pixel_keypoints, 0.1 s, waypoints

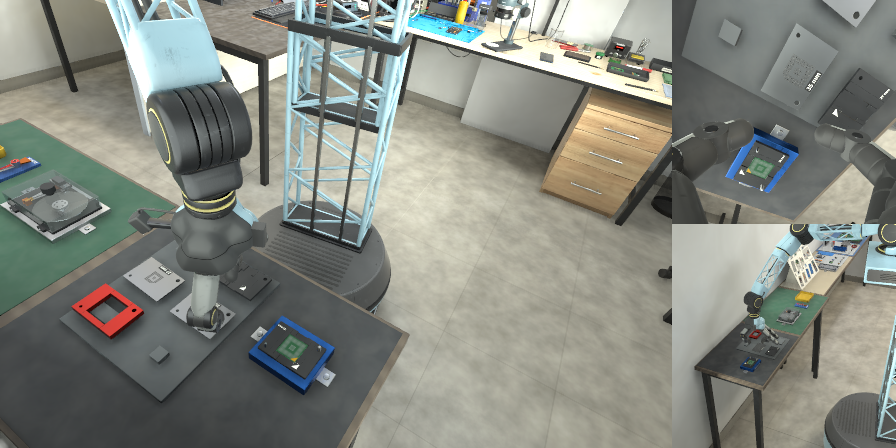R -166 107 594, -10 74 66, 8 -66 75, 56, tips 0 -40 164, 30 124 157, 0 39 166, -30 123 159. Camera 572, 11 -75 -65

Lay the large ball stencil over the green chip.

R365516524358632521388574521t500499500i500500500m500500500r500501499
